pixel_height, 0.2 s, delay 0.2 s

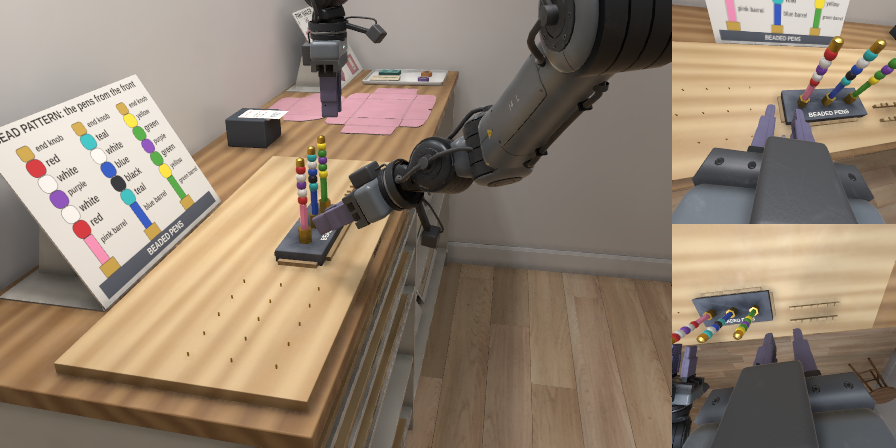R -18 287 1114, 0 100 0, 17 0 98, 27. L -24 388 848, -73 53 43, 50 0 86, 26. Base. Camera 502, -2 42 91, 100 4 0

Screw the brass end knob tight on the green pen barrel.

R331107215500500500500 L319236129500495501500 B500500500
